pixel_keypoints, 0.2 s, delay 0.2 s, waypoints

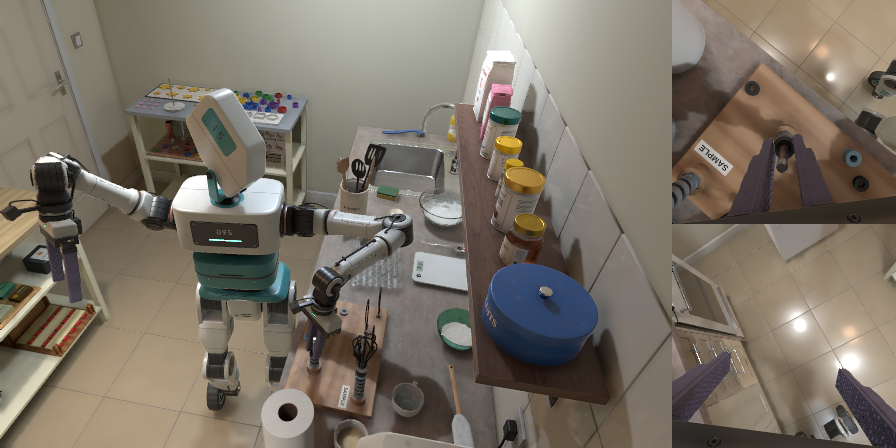R -628 144 1056, -4 95 30, -69 -25 68, 128. L -64 363 1299, -16 83 53, -60 -51 62, 22. Base. Camera 1193, 4 -79 -61

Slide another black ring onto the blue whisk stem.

R224518500241607500223575500 L483642500471676504483697495 B500500500
